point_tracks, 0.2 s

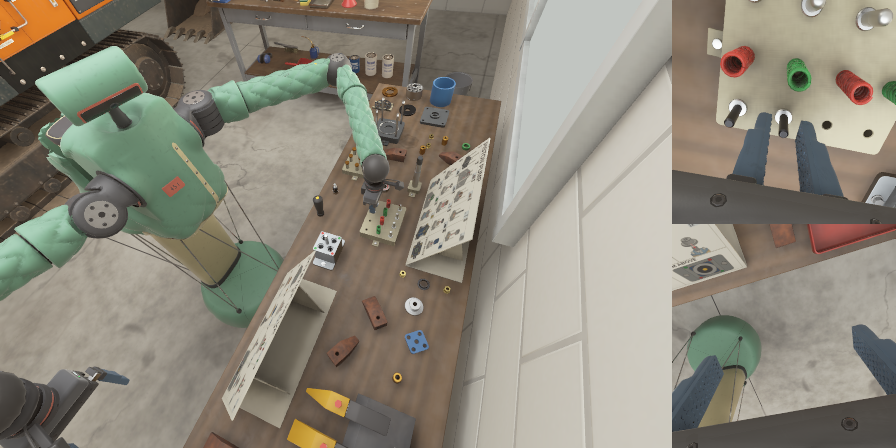R -447 353 562, 8 55 83, -42 77 -47, 110. L 143 -64 1138, 8 55 83, -38 79 -49, 22. Base. Camera 984, -8 -55 -83
0: (37.8, 409.6, 0.462)
1: (122.0, 376.6, 0.593)
2: (66.4, 451.3, 0.531)
10: (373.7, 185.3, 1.038)
11: (371.0, 210.4, 1.127)
12: (374.5, 201.9, 1.148)
base: (0.000, 0.000, 0.000)

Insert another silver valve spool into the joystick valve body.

0: (37.9, 409.5, 0.462)
1: (122.0, 376.6, 0.593)
2: (66.4, 451.3, 0.531)
10: (373.8, 185.3, 1.038)
11: (372.1, 208.2, 1.133)
12: (373.8, 204.1, 1.143)
